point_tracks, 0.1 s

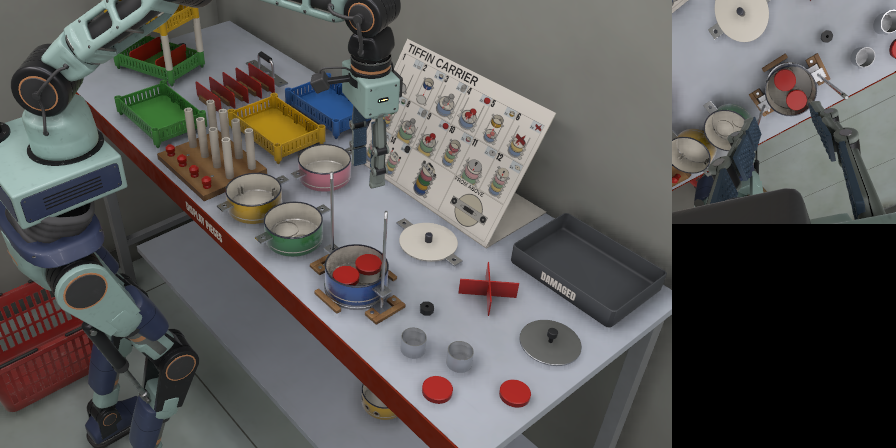R 55 -102 1299, 0 78 63, 39 58 -72, 61. Base. Camera 1011, 0 -78 -63
0: (368.7, 102.8, 1.223)
1: (357.3, 151.7, 1.328)
2: (377.2, 176.5, 1.269)
base: (0.000, 0.000, 0.000)

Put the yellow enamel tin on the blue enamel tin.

0: (352.2, 93.1, 1.239)
1: (340.0, 136.9, 1.358)
2: (364.3, 171.9, 1.273)
